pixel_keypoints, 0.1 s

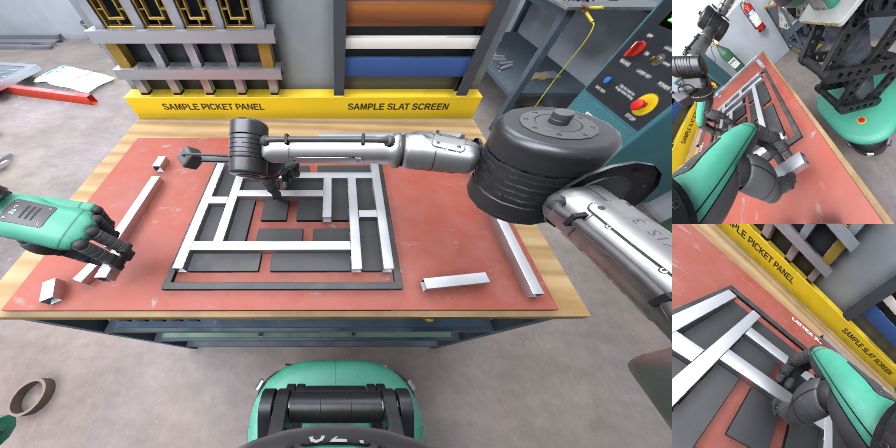R -131 -77 522, 2 56 83, -2 -83 56, 20, tips 15 29 124, 25 65 126, 5 65 125, -10 43 56, -22 42 51. L -390 63 385, 0 56 83, -100 0 -1, 16, tips 15 -32 124, 24 -63 125, 6 -63 125, -10 -42 56, -22 -42 51. Base. Head 0 41. Camera 427, 0 -56 -83

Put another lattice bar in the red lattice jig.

R431370456444452459446429469t500496500i500504500m500504500r500498503l501499503 L247464538304529528315529528t501489497i499506498m500505497r500500500l501501501 B500500500 E500500
